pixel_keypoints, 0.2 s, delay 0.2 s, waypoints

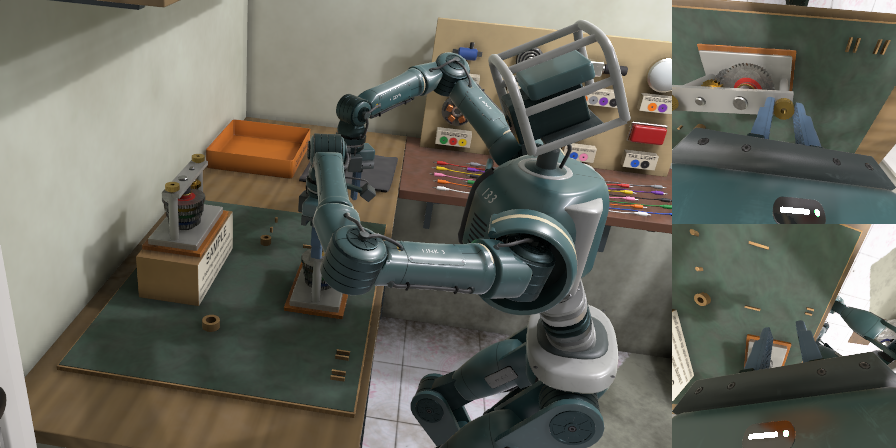R 22 -69 1584, -8 88 47, 94 -8 32, 34. L -33 48 1334, -7 88 46, -31 42 -85, 27. Base. Camera 825, 8 -88 -46

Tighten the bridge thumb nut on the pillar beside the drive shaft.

R513384500498456500519454500 L486455500472542501492529498 B500500500
